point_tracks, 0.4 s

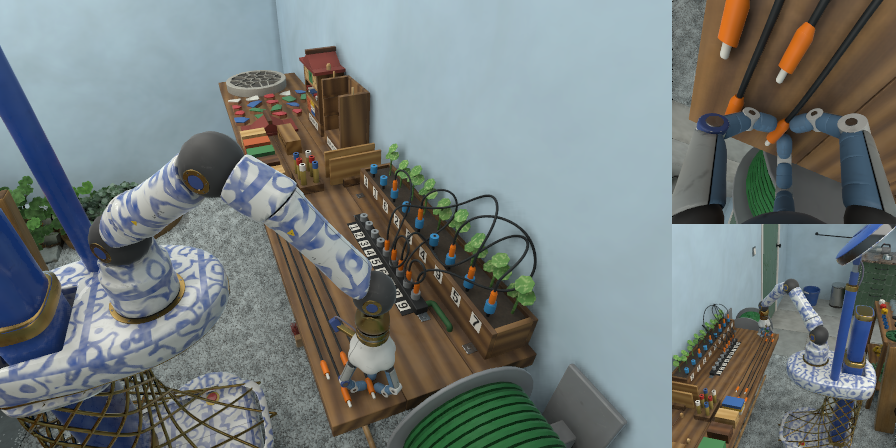R 70 323 808, 3 83 56, 94 -21 26, 17, tips 0 -17 133, 13 8 133, -14 9 133. Base. Camera 750, -3 -79 -61
0: (371.2, 344.3, 0.741)
1: (361.5, 386.8, 0.803)
2: (378.3, 381.1, 0.813)
3: (0.000, -0.017, 0.133)
4: (0.013, 0.008, 0.133)
5: (-0.014, 0.009, 0.133)
base: (0.000, 0.000, 0.000)

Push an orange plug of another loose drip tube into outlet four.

0: (371.3, 344.7, 0.742)
1: (365.3, 385.8, 0.806)
2: (374.5, 382.7, 0.811)
3: (0.000, -0.012, 0.130)
4: (0.007, 0.004, 0.128)
5: (-0.006, 0.003, 0.128)
